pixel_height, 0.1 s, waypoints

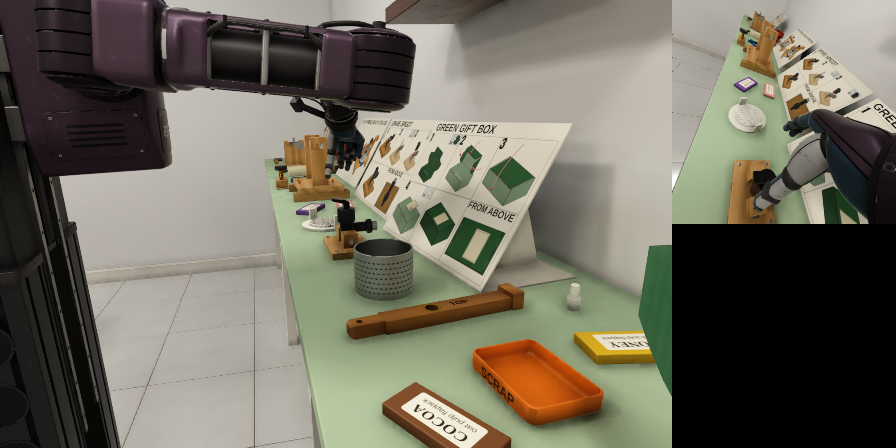R -3 117 897, -17 98 12, 35 -5 93, 81, tips 13 -11 103, 20 89 104, 5 90 105, -8 33 56, -18 33 50. Base. Camera 296, -1 26 97, 100 4 0

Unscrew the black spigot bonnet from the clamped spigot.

R342174167489497483500t500500500i500500500m499500500r500500500l500500500 B500500500
